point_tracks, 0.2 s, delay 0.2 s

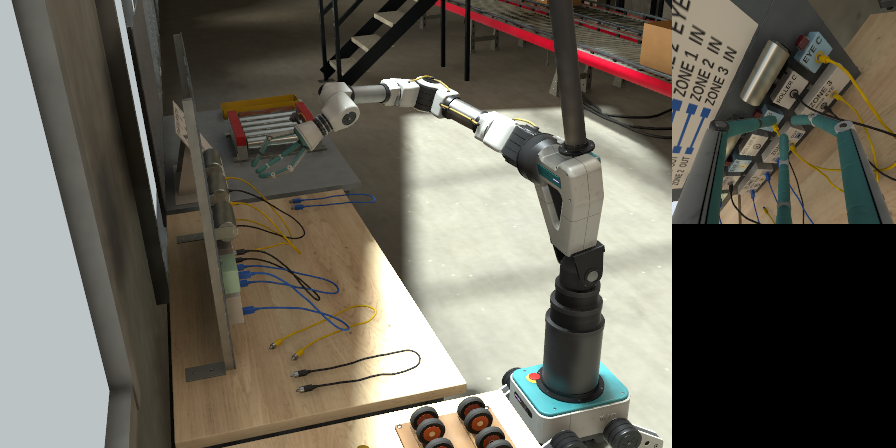R -217 -154 2034, -82 58 -3, 48 71 52, 26, tips 0 -19 200, 17 10 200, -17 10 200. Base. Camera 986, -7 -90 -43
0: (292.8, 144.1, 2.038)
1: (253.8, 162.3, 2.022)
2: (262.5, 174.5, 2.046)
3: (0.000, -0.019, 0.200)
4: (0.017, 0.010, 0.200)
5: (-0.017, 0.010, 0.200)
base: (0.000, 0.000, 0.000)

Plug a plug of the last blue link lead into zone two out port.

0: (306.9, 147.6, 2.143)
1: (271.1, 167.6, 2.135)
2: (280.3, 178.4, 2.157)
4: (0.017, 0.009, 0.200)
